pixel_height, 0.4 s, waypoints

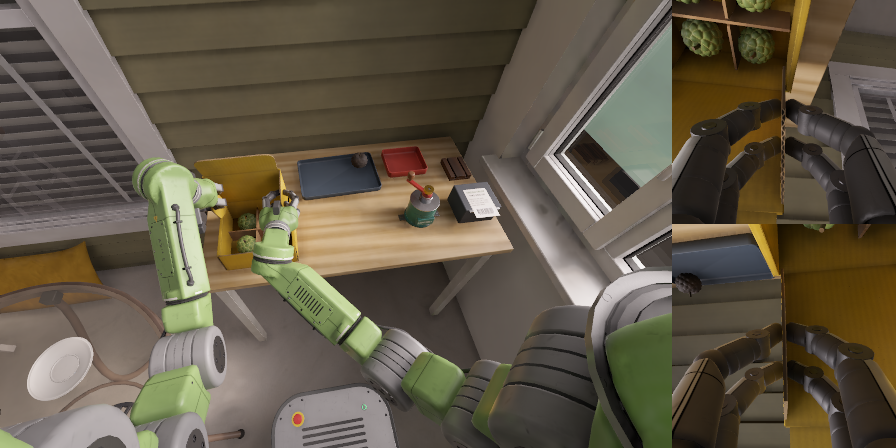R -146 624 512, -7 37 93, -100 -3 -7, 0, tips 18 -6 146, 18 7 147, -18 7 147, -18 -7 145. L -328 599 486, -10 84 53, -97 3 -23, 0, tips 18 6 146, 18 -8 146, -18 -7 147, -18 6 146. Base. Camera 811, 0 82 57, 100 0 0

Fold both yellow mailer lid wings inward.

R283208163523502504500t500514493i500480489m500480490r500516492 L213212188523498502500t500487494i500516492m500522489r500482491 B500500500
